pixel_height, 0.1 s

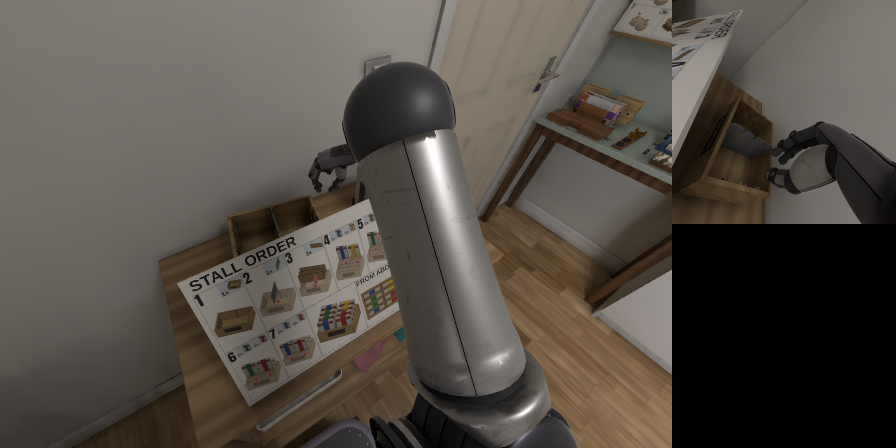R -24 413 475, -18 98 7, -98 -19 7, 14, tips 13 26 105, 20 53 106, 5 53 105, -8 34 56. Base. Head -29 49. Camera 649, 0 75 66, 100 0 0

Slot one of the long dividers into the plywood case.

R354185235491523504501t500500500i500501500m500500500r500500499 B500500500
